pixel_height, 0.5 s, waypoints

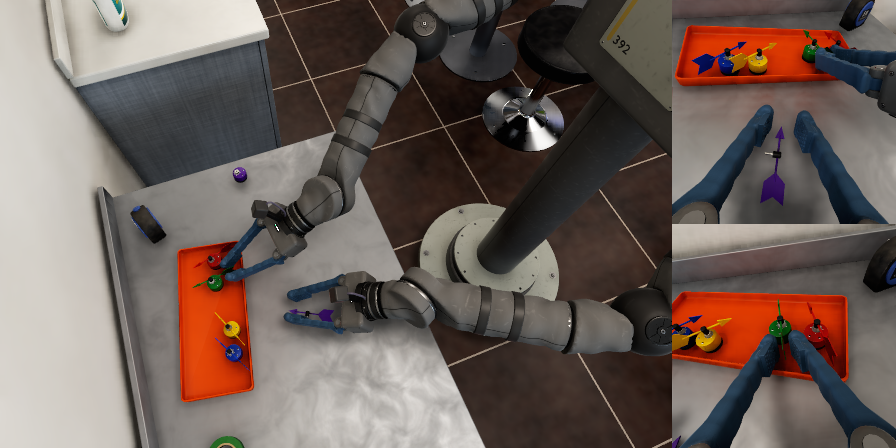R -197 849 306, -77 50 -39, -45 0 89, 13. L -67 844 229, -84 54 8, 10 0 100, 26. Camera 884, 1 90 43, 100 -1 0

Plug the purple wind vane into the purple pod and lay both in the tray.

R230262062500499500506 L294306040
